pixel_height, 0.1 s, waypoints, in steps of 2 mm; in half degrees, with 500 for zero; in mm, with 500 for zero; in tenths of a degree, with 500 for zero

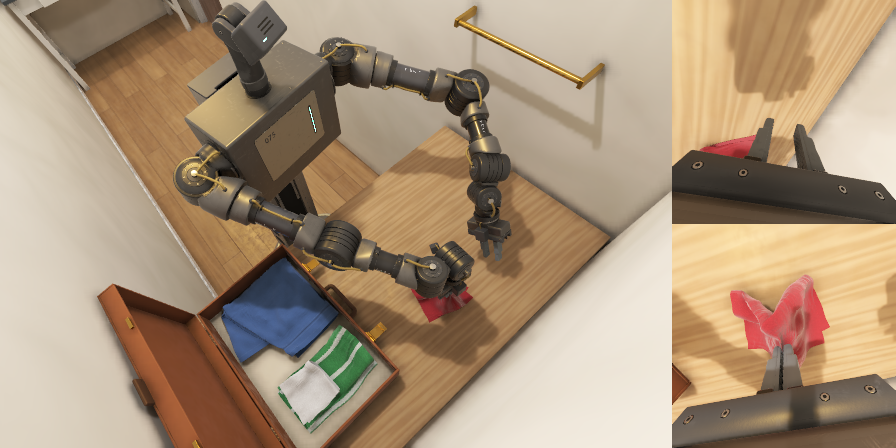R 180 1061 341, 4 100 -6, 82 0 57, 2. L 329 1062 452, 20 84 -51, 66 -50 -56, 29. Base. Camera 1927, -12 87 48, 99 14 0

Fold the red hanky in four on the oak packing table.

R447289444500500500498 L491254432500500499500 B500500500
